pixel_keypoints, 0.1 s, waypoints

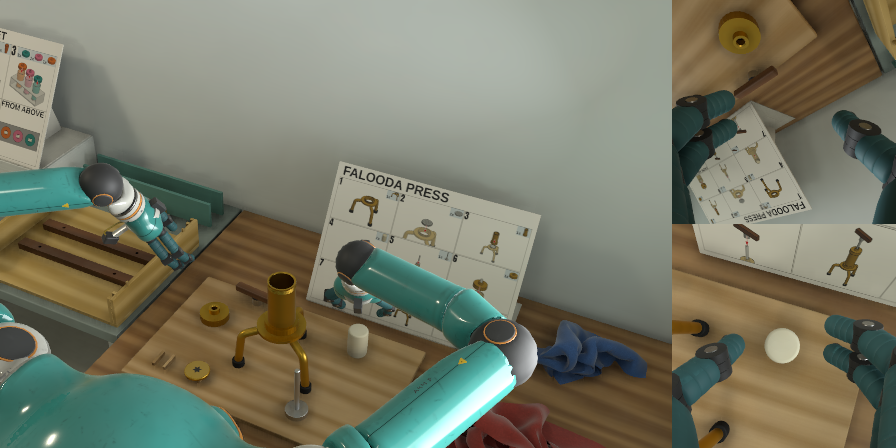R 47 151 1521, 5 38 92, 100 6 -8, 57, tips 0 -37 145, 12 37 146, -12 37 146. L -301 35 1546, 38 43 82, -38 -74 56, 70, tips 0 44 145, 12 -43 147, -12 -43 147. Base. Camera 1160, 4 -80 -59

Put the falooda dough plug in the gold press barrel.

R521608508501628509544636508t500500500i500500500m500500500 L305484500335498501348554499t500500500i500500499m500500499 B500500500
